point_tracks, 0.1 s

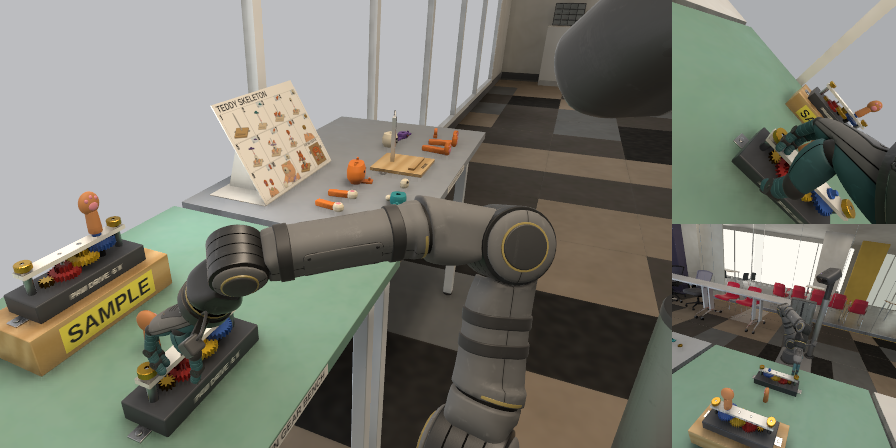R -210 193 639, 0 89 45, -91 -19 37, 41, tips 12 11 104, 20 61 105, 5 68 106. Base. Camera 548, 0 -90 -44
0: (162.4, 293.5, 0.585)
1: (195.0, 375.7, 0.628)
2: (159.0, 361.8, 0.650)
3: (0.012, 0.011, 0.104)
4: (0.020, 0.061, 0.105)
5: (0.005, 0.068, 0.106)
base: (0.000, 0.000, 0.000)

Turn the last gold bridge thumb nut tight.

0: (159.6, 297.7, 0.579)
1: (193.9, 380.7, 0.621)
2: (155.7, 365.9, 0.645)
4: (0.021, 0.068, 0.106)
